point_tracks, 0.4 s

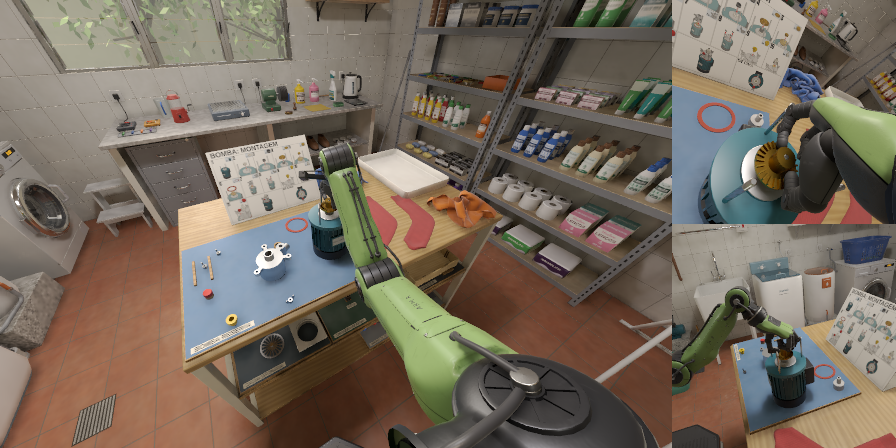R -19 -64 729, 0 76 65, -7 -65 75, 11, tips 5 28 106, 29 64 108, 6 45 69, -10 42 61. Base. Head -27 41. Camera 640, 0 -76 -65
0: (328.3, 168.3, 0.650)
1: (329.4, 205.7, 0.717)
2: (328.9, 199.9, 0.740)
3: (0.005, 0.028, 0.106)
4: (0.029, 0.064, 0.108)
5: (0.006, 0.045, 0.069)
6: (-0.010, 0.042, 0.061)
base: (0.000, 0.000, 0.000)
head: (-0.477, 0.710)

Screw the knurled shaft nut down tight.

0: (327.6, 168.5, 0.650)
1: (328.6, 204.8, 0.721)
2: (328.3, 201.1, 0.736)
3: (0.013, 0.042, 0.103)
4: (0.024, 0.051, 0.104)
6: (-0.010, 0.042, 0.060)
base: (0.000, 0.000, 0.001)
